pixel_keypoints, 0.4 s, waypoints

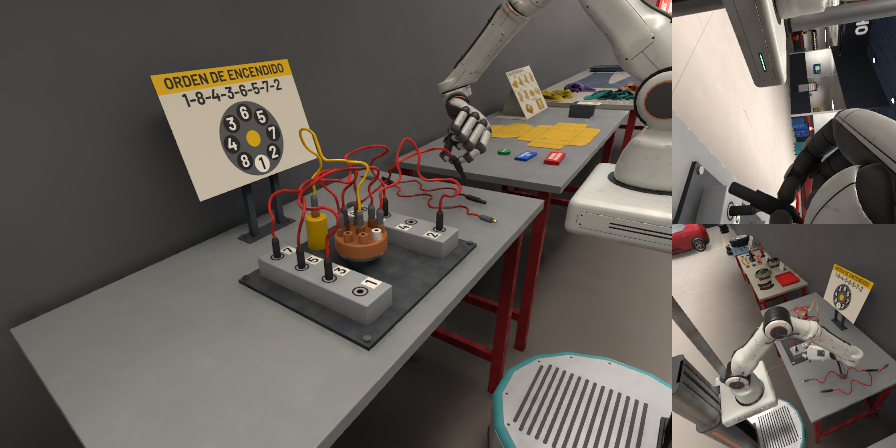R 314 -163 1057, -49 86 -17, 48 11 -87, 0, tips 25 50 155, 27 80 157, 9 62 96, -14 58 86, -30 57 77. Base. Camera 1328, -7 -90 -43

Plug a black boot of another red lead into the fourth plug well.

R605371489584420460592421464t501517491i502484491m500500499r499500500l501500499
